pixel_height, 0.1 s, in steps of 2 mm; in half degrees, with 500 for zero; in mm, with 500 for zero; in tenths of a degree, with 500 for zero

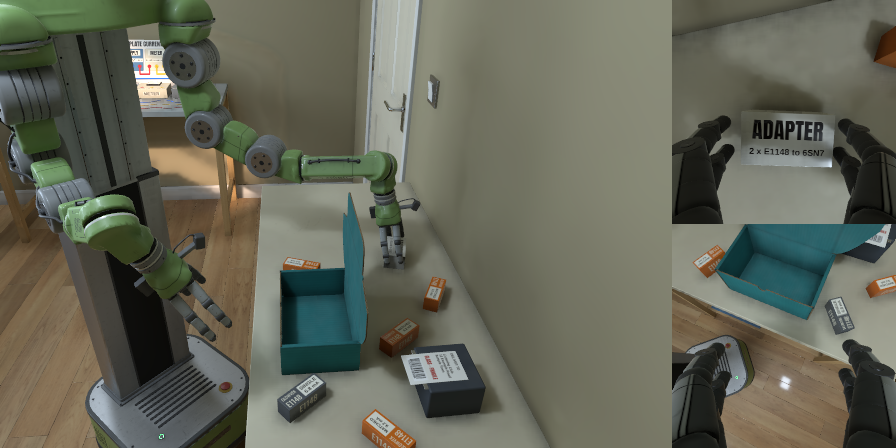R -239 614 734, 43 87 26, 51 0 -86, 126, tips 18 -74 147, 18 74 147, -18 74 147, -18 -74 147. L 184 764 1186, 24 97 -3, -14 0 -99, 120, tips 18 68 147, 18 -68 147, -18 -68 147, -18 67 147. Base. Camera 1604, 1 50 86, 100 -2 0

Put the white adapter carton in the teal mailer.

R204304495i500500500m500500500r500500500 L394246419500500499500t500500500i500500500m500500500r500500500 B500500500
